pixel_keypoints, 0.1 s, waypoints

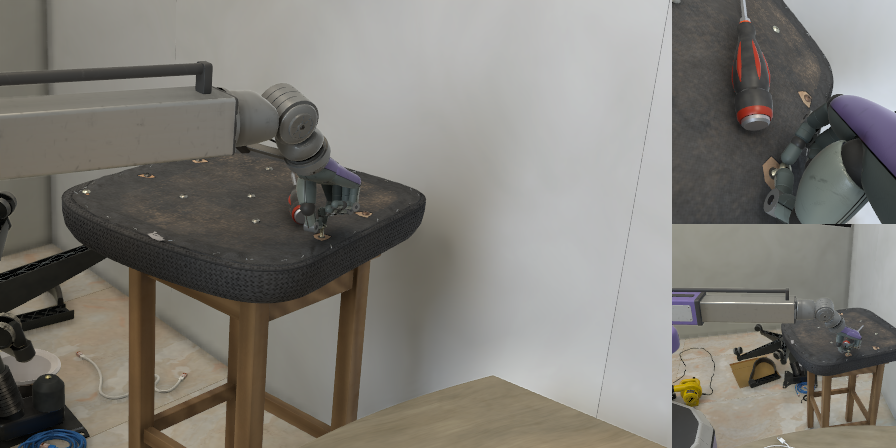R -20 11 1607, 2 95 31, 49 -28 82, 0, tips 18 38 102, 20 57 103, 6 34 81, -8 30 74, -17 31 66. Camera 783, 7 -93 -35

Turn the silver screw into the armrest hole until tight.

R490401491477512505490512496t501501500i499498499m500500498r500500498l501500499
